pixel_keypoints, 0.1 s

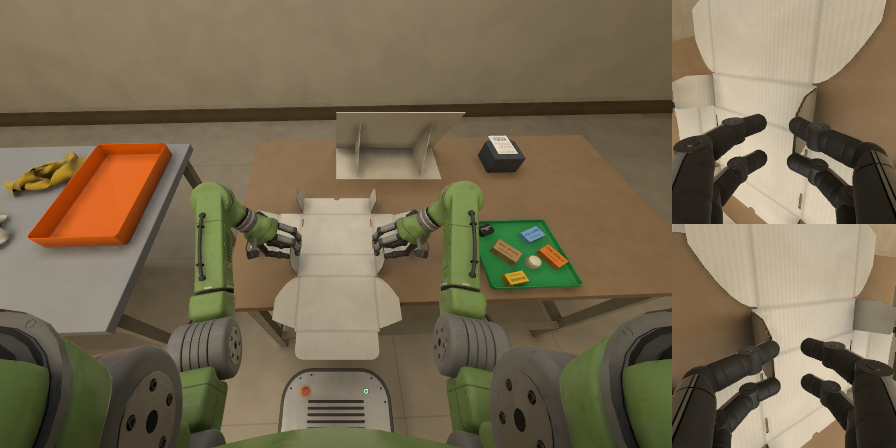R 138 72 740, -56 50 65, -83 -34 -45, 18, tips 19 -11 143, 18 23 147, -18 23 147, -18 -11 143. L -131 73 740, 56 50 66, -83 35 44, 19, tips 18 11 143, 18 -23 147, -18 -23 147, -18 11 143. Base. Head 0 55. Camera 740, 0 -57 -82

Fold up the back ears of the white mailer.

R565506522541543515528535511t500489504i500500500m500500500r500495503 L435507522459543515471534511t500510504i500500500m500500500r500505503 B500500500 E500500
